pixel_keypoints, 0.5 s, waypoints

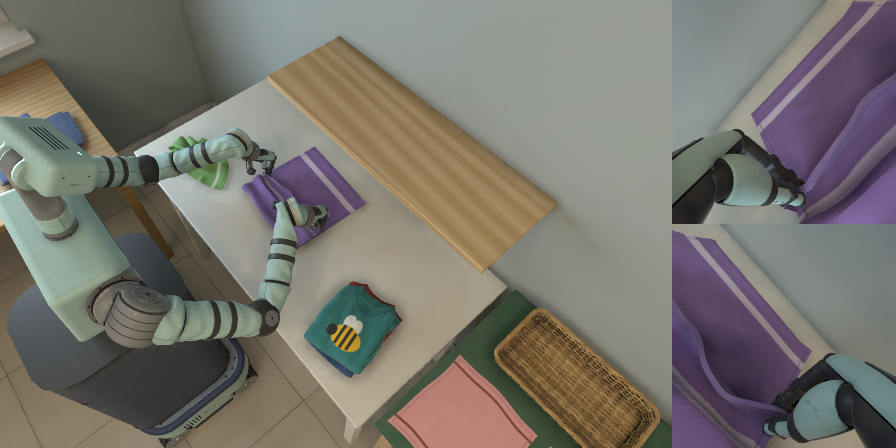R -57 1 1444, 0 51 86, 78 -54 32, 0, tips 12 32 106, 17 45 106, 3 44 106. L -227 -172 1541, -10 57 81, -77 47 -43, 0, tips 14 -34 106, 20 -43 106, 4 -42 106. Base. Camera 1276, 0 -51 -86

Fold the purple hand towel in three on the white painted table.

R473466479472502481477496481t503522491i500485494m501493496 L422382481422421485427417484t501476490i496514494m500506497
